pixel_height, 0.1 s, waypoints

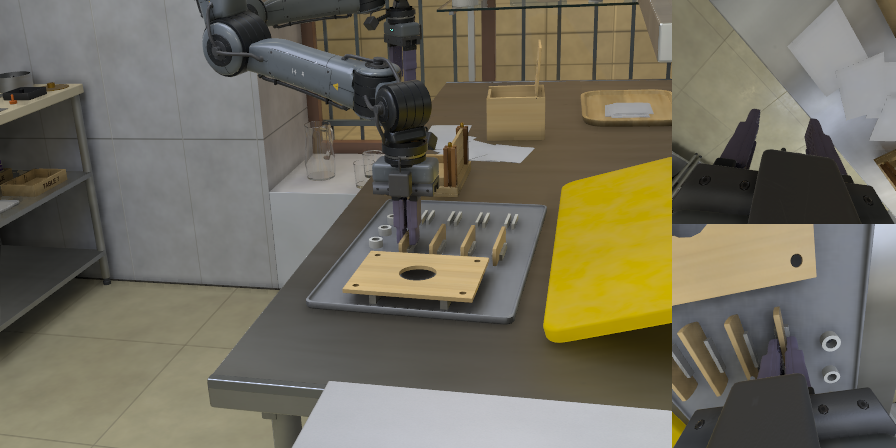R 81 492 1283, 0 100 0, -95 -1 31, 9. L 135 382 2065, 0 100 1, 40 0 -92, 56. Base. Camera 523, -2 34 94, 100 7 0

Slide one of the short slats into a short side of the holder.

R407234032500500500494 L402073142 B500500500
